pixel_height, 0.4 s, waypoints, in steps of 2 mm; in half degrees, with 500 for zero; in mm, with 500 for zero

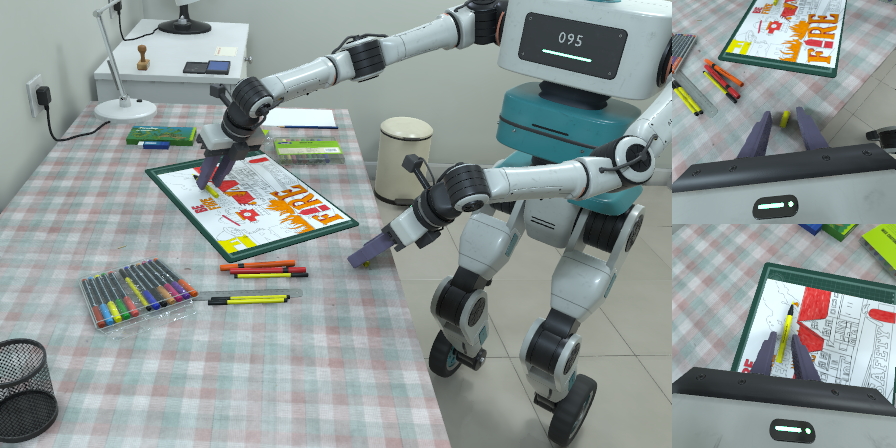R -241 601 1217, -41 86 31, 75 12 66, 28. L 90 607 963, -55 75 37, 56 -1 83, 46. Camera 1379, 3 49 87, 100 -6 0

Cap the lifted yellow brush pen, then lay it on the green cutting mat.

R208182387500500500500 L362255383500500500500
